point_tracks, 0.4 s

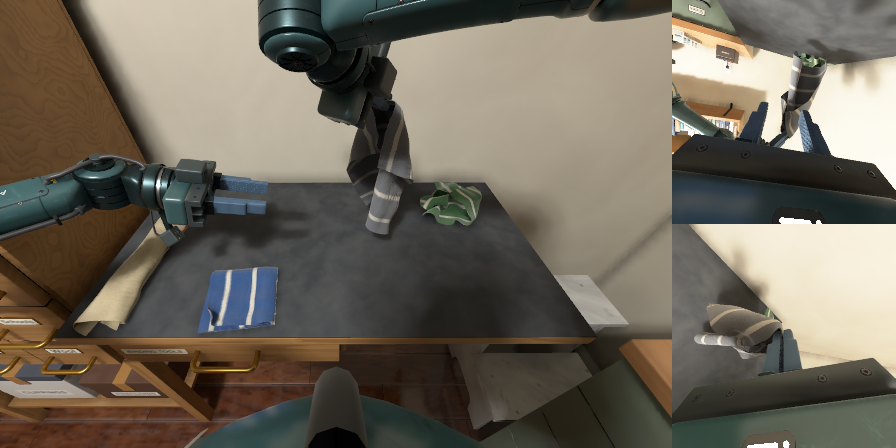R 69 -185 407, 48 -8 87, 29 -92 -24, 2. L -122 -43 437, 97 7 24, -14 -66 74, 44. Base. Head 0 42. Camera 1289, 0 -74 -67
0: (344.3, 64.0, 0.302)
1: (378.5, 106.4, 0.410)
2: (383.4, 91.0, 0.404)
10: (175.6, 188.2, 0.408)
11: (260.0, 184.8, 0.461)
12: (257.2, 208.2, 0.414)
base: (0.000, 0.000, 0.000)
head: (0.001, 0.735)

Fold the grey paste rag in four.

0: (344.2, 64.3, 0.302)
1: (378.1, 107.5, 0.410)
2: (383.6, 90.5, 0.404)
10: (175.5, 188.3, 0.408)
11: (259.9, 184.8, 0.461)
12: (257.1, 208.3, 0.414)
